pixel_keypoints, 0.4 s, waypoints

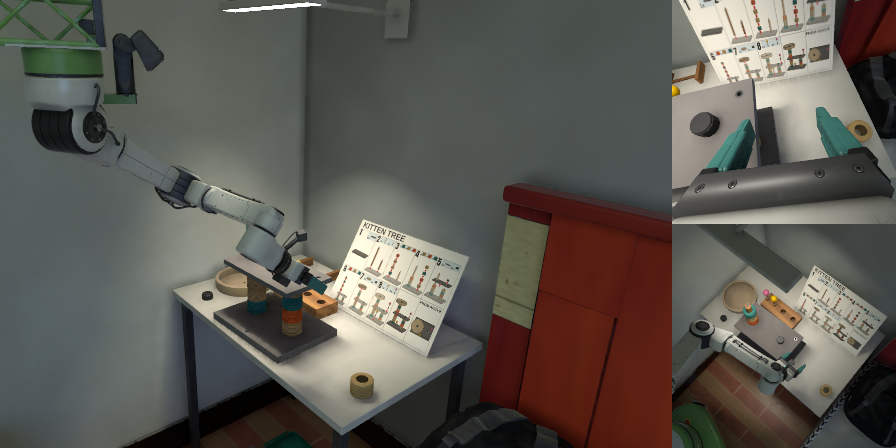R -68 158 1338, 55 47 68, 66 26 -71, 82. Base. Camera 1541, 4 -95 -31

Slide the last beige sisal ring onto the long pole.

R471625477496642469512670455 B500500500
